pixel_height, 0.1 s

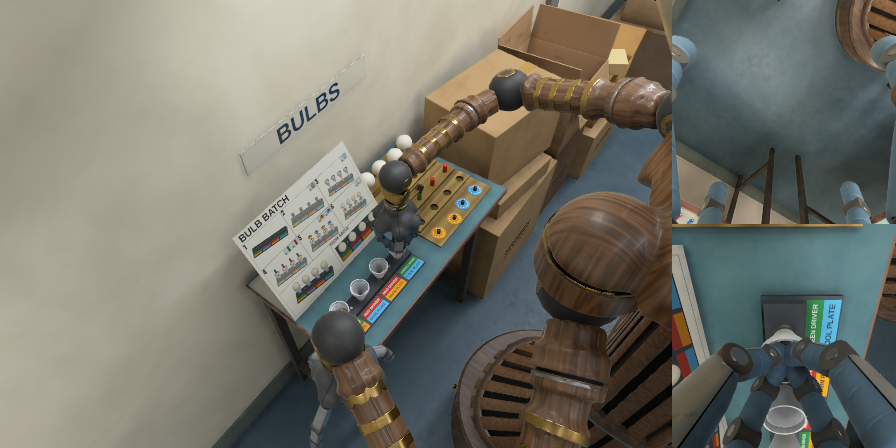R 46 1143 810, 0 100 -1, 8 -1 -100, 0, tips 0 -9 180, 8 0 177, 1 10 179, -8 1 179. L -74 957 314, 0 100 0, 67 0 75, 195, tips 0 110 179, 110 0 179, 0 -110 179, -110 0 179. Base. Camera 1219, -9 78 62, 99 11 0

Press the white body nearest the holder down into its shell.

R396246065501500499500t500526482i468500476m499465474r536499472 L352397261500500500500 B500500500
